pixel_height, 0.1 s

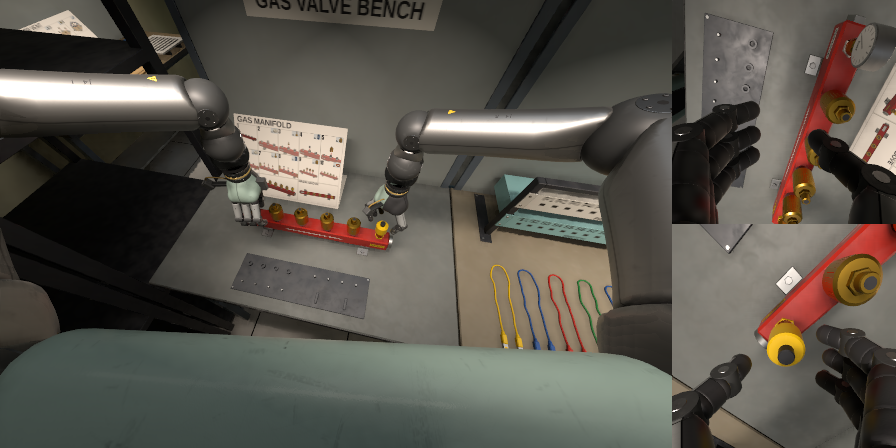R 149 586 384, -1 100 0, -61 0 79, 62, tips 0 -38 145, 23 36 146, 0 42 147, -23 36 146. L -219 523 376, 0 100 0, 5 0 100, 41, tips 0 31 145, 23 -29 147, 0 -28 146, -23 -29 146. Base. Head 2 57. Camera 746, 0 84 54, 100 0 0

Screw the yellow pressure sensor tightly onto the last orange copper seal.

R386216188500474500513t500494500i500507500m500506500r500507501 L257211225500500500499t500500500i500500500m500500500r500500500
